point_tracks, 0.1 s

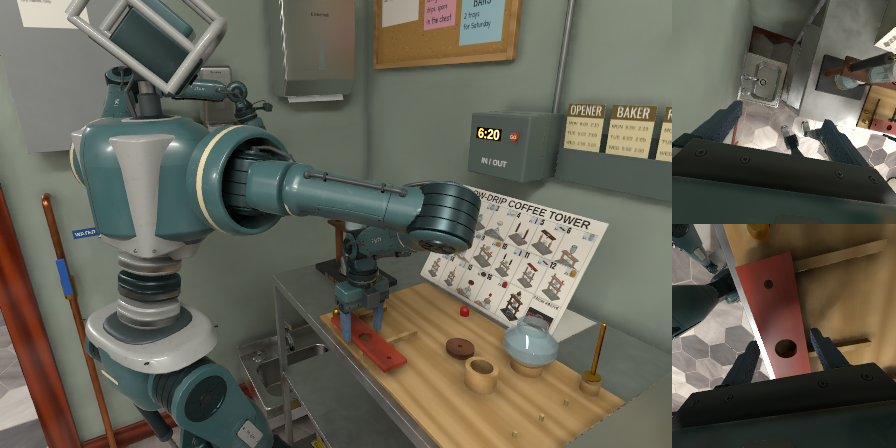R 59 236 898, 2 94 33, 87 -19 46, 71. L -232 -216 1283, 32 86 39, 50 20 -84, 110. Base. Camera 566, -2 -94 -33
0: (361.1, 280.7, 0.858)
1: (343.9, 335.0, 0.877)
2: (377.9, 322.4, 0.919)
10: (247.4, 119.2, 1.237)
11: (269.9, 156.6, 1.229)
12: (255.7, 154.4, 1.338)
base: (0.000, 0.000, 0.000)

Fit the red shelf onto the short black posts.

0: (361.1, 283.6, 0.860)
1: (343.9, 337.7, 0.880)
2: (377.9, 325.1, 0.922)
10: (247.4, 119.2, 1.237)
11: (270.0, 156.6, 1.229)
12: (255.7, 154.4, 1.338)
